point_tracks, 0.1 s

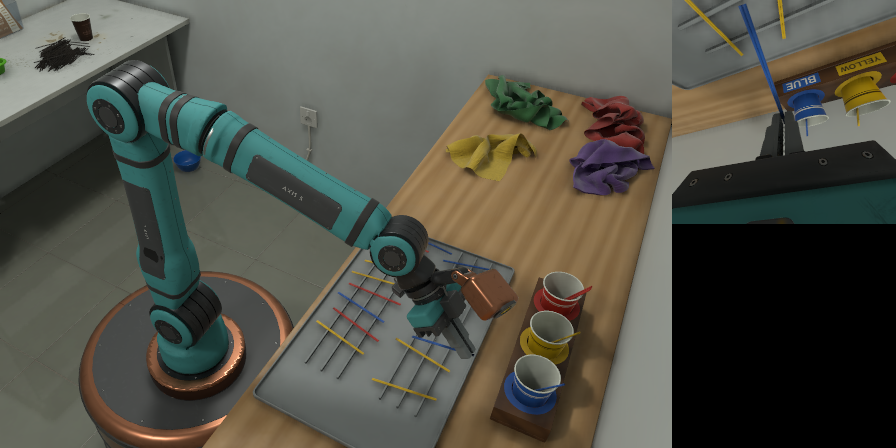R 226 219 1021, 54 82 20, 58 -54 61, 5. Camera 977, 0 -74 -67
0: (429.7, 293.8, 0.996)
1: (461.3, 352.9, 1.013)
2: (467.6, 343.4, 1.028)

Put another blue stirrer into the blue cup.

0: (438.8, 284.2, 0.993)
1: (476.3, 345.7, 0.987)
2: (484.5, 336.2, 1.002)
